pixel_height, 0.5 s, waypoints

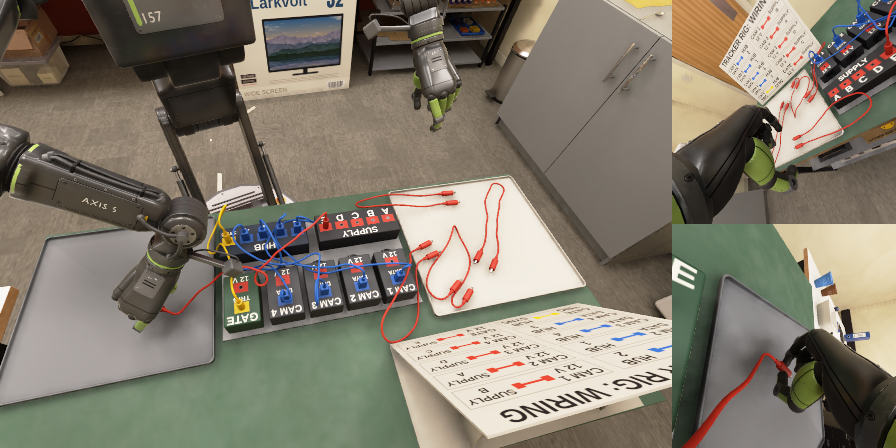R -317 601 208, -39 91 16, -35 1 -94, 2, tips 18 34 106, 19 58 108, 6 45 65, -10 43 58, -22 41 53. L 213 423 572, 16 99 5, -31 0 95, 39, tips 15 -9 115, 15 -84 116, 6 -44 74, -10 -40 66, -22 -39 60. Base. Camera 625, 4 82 56, 100 -5 0

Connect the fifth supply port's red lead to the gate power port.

R152307024500457500498t501504498i501496498m500500499r500500500l500500500 L424117203500500500501t499501500i500500500r500500499l500500500 B500500500
